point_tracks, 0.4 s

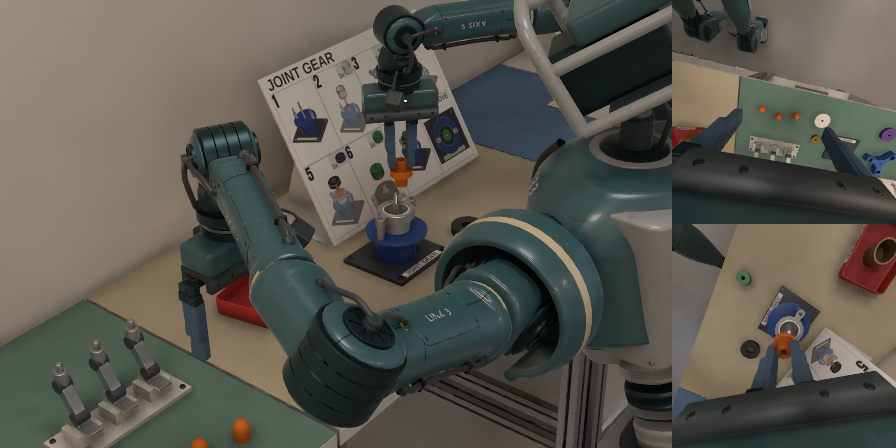R 101 -102 1735, 5 87 49, -99 9 -6, 18. L -107 109 1248, 4 87 50, -65 40 -65, 110. Base. Camera 964, -4 -87 -50
0: (398.5, 85.4, 1.676)
1: (412.4, 156.4, 1.736)
2: (387.9, 158.5, 1.734)
10: (229.8, 227.8, 1.188)
11: (196.5, 348.5, 1.205)
12: (278.6, 295.0, 1.290)
base: (0.000, 0.000, 0.000)

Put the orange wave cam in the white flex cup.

0: (392.9, 90.3, 1.682)
1: (400.7, 161.2, 1.742)
2: (387.9, 162.3, 1.741)
10: (229.8, 227.7, 1.188)
11: (196.6, 348.5, 1.205)
12: (278.7, 294.9, 1.290)
